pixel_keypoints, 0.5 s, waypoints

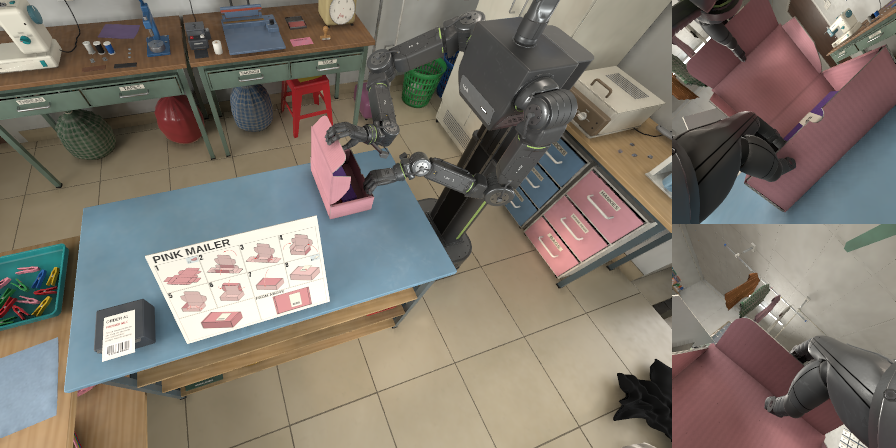R -9 -247 1004, -87 48 14, -34 -35 -87, 38, tips 12 14 105, 18 65 105, 4 65 105, -11 66 102, -23 67 92. L 116 -135 1160, -47 53 70, 86 13 49, 0, tips 13 -34 104, 17 -45 105, 3 -43 105, -11 -41 102, -24 -44 92. Base. Camera 1777, 6 -54 -84

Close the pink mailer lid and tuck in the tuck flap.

R529354501498390497493377505t500500500i500500500m500500500r500500500l500498500 L548414505533447504528445504t500482493i500510496m501507497r501506497l501502499
